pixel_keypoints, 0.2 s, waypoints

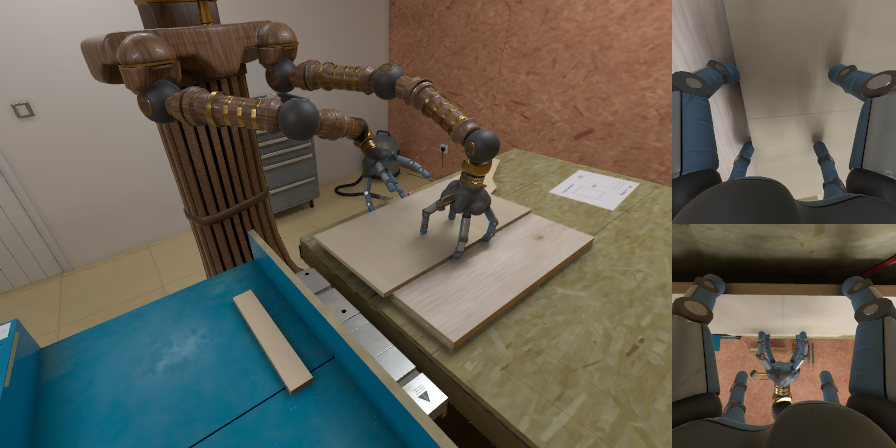R 215 -109 1175, 48 84 -24, 80 -53 -28, 195, tips 0 -110 179, 108 1 179, 0 109 179, -110 0 179. L 356 28 1014, -2 78 63, -98 -12 13, 159, tips 0 90 179, 88 2 179, -1 -89 179, -89 0 179. Camera 629, -7 -85 -52

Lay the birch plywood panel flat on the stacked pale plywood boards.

R545412494540479485588424487t500525506i457507507m500500500r500500500 L627462501589506502644517504t500500500i467516497m484531499r499500500
